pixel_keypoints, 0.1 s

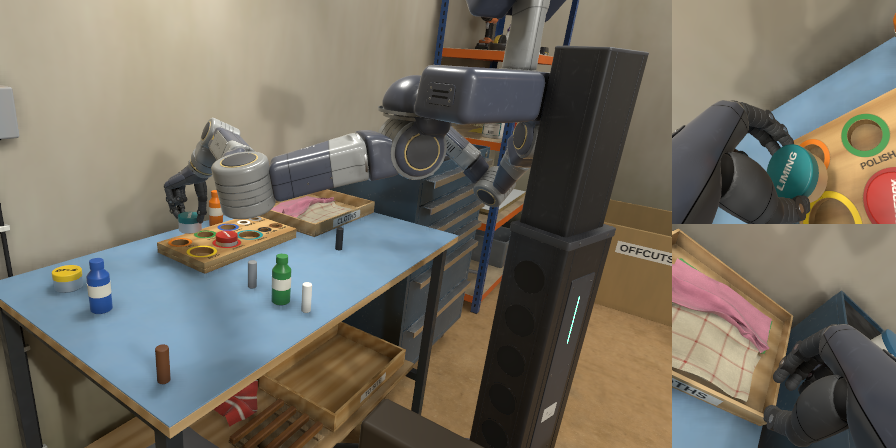R 117 -172 1509, -14 89 44, -75 -39 54, 24, tips 15 27 124, 21 66 125, 4 66 125, -12 67 122, -27 69 109. L -358 -22 1166, -7 94 33, 88 22 -43, 48, tips 15 -14 124, 24 -77 125, 6 -77 125, -10 -43 56, -22 -42 51. Base. Camera 501, 7 -94 -33

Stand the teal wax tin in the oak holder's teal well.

R543363500542422498529413502t500500500i500500500m500500500l500500500 L367411521376485522360479518t501479496i499511498m500512497r500500500l501501501
